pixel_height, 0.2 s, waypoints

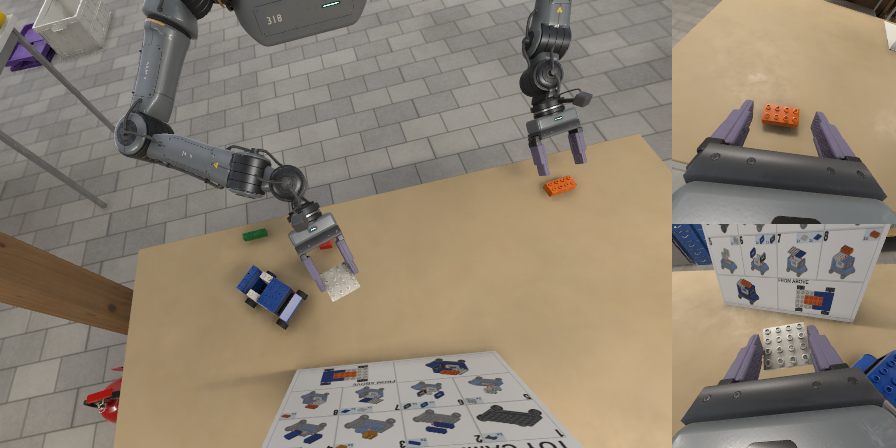R -99 644 230, 38 54 -75, -89 0 -46, 63. L 434 722 508, 22 58 -78, -96 0 -28, 82. Camera 785, -14 87 47, 99 15 0

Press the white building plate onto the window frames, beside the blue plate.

R311271149501488500490 L561164063500500500500
